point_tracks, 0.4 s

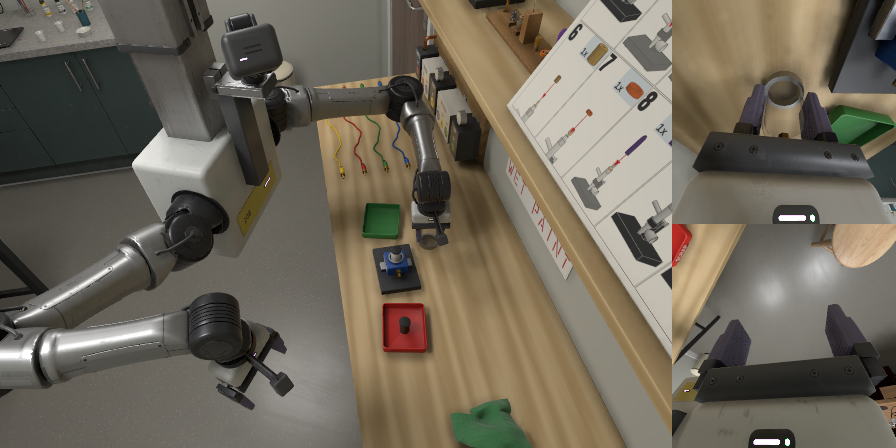R -131 254 787, 24 62 75, -45 75 -48, 94. L 248 27 1224, 9 67 74, -99 1 12, 44. Base. Camera 978, -9 -67 -74
0: (229.7, 341.2, 0.698)
1: (275.7, 342.2, 0.815)
2: (240.1, 402.5, 0.760)
10: (430.7, 201.5, 1.136)
11: (415.8, 233.3, 1.228)
12: (440.4, 233.0, 1.220)
base: (0.000, 0.000, 0.000)

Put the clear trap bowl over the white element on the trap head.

10: (430.3, 193.5, 1.116)
11: (417.9, 227.4, 1.206)
12: (439.0, 226.0, 1.201)
